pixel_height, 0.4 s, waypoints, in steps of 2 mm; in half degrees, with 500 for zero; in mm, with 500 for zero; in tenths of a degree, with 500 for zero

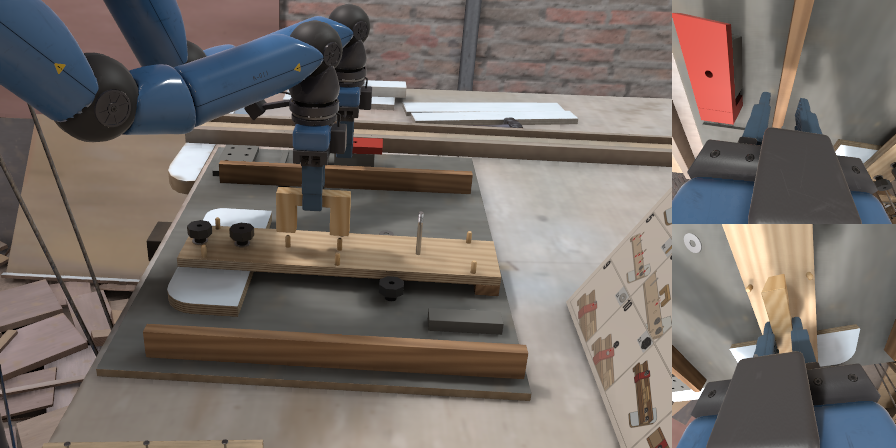R -24 481 1017, 0 100 0, -9 0 -100, 21. L 27 518 1321, 0 100 0, -6 0 -100, 35. Base. Camera 1411, 1 46 89, 100 -2 0

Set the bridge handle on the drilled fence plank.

R314203460500500500479 L344146447500499500501 B500501500
